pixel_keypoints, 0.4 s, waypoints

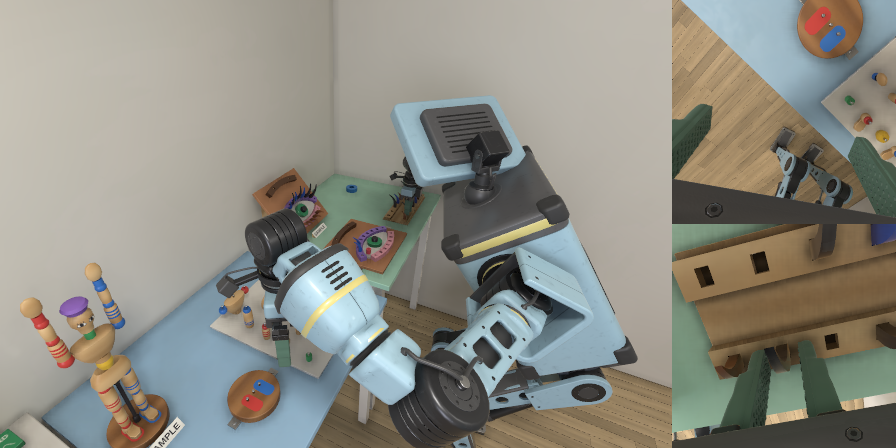R 304 -57 1452, 1 85 53, 46 -47 75, 24. L -91 196 626, -1 85 53, -9 -53 85, 110. Base. Camera 1492, -1 -85 -53

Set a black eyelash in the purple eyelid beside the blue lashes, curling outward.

R573441500570481507571477494 L444584500 B500500500
